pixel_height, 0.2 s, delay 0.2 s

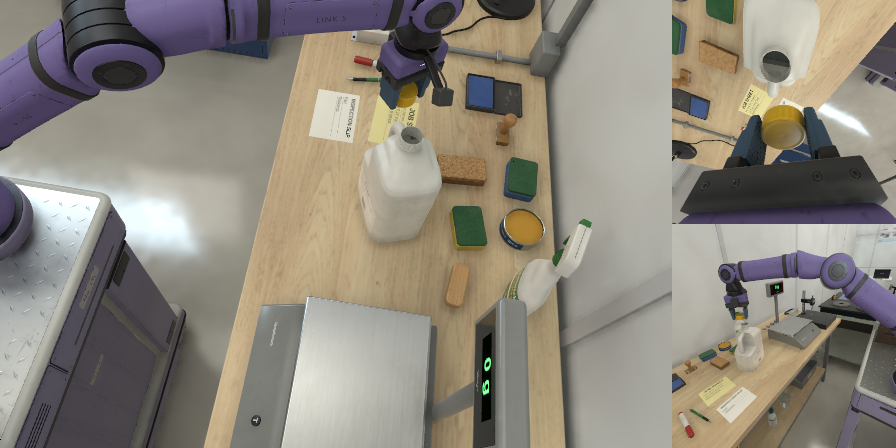R 162 661 596, -1 100 -1, -86 -1 -51, 47. Camera 993, 7 89 46, 100 -7 0

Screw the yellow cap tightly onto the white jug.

R428101336499496500487
